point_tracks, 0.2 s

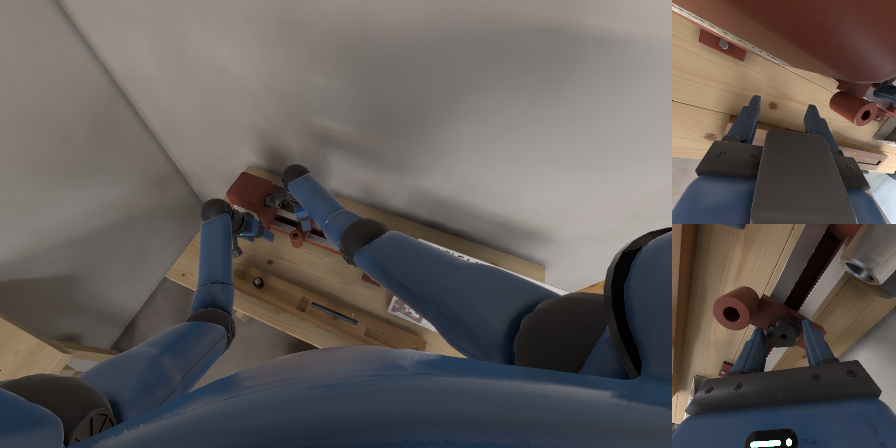R -108 -13 956, 0 50 87, -31 -82 48, 51. L -252 45 943, 28 34 90, 95 -1 -30, 64. Base. Camera 1718, 0 -50 -86
0: (299.2, 198.9, 0.853)
1: (305.9, 227.8, 0.940)
2: (300.6, 210.8, 0.973)
10: (238.8, 224.5, 0.836)
11: (271.0, 236.5, 0.931)
12: (249.1, 236.4, 0.956)
base: (0.000, 0.000, 0.000)

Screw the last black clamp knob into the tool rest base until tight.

0: (299.2, 198.8, 0.852)
1: (310.0, 225.6, 0.943)
2: (296.5, 212.6, 0.969)
10: (238.8, 224.5, 0.835)
11: (271.0, 236.5, 0.931)
12: (249.1, 236.4, 0.956)
